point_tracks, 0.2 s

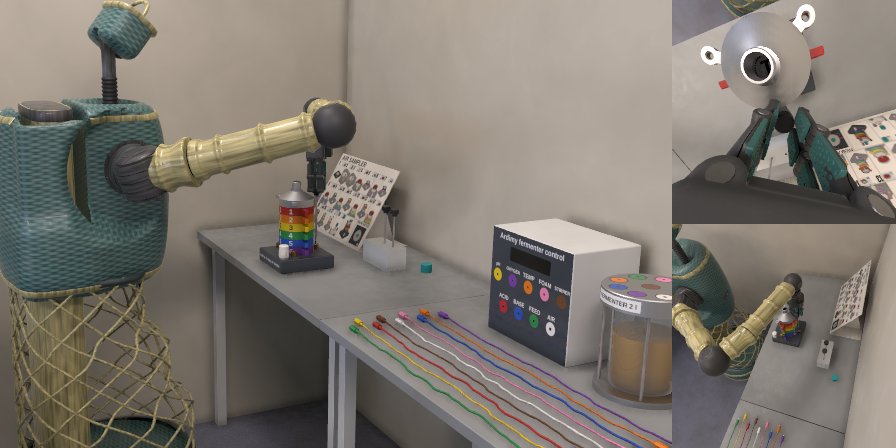R -61 -121 2791, -1 97 24, 16 -23 96, 22. Base. Camera 780, 2 -97 -23
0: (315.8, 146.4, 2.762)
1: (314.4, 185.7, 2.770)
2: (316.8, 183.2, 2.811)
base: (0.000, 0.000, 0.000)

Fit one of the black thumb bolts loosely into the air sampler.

0: (315.9, 146.9, 2.761)
1: (313.9, 185.9, 2.773)
2: (317.4, 183.9, 2.805)
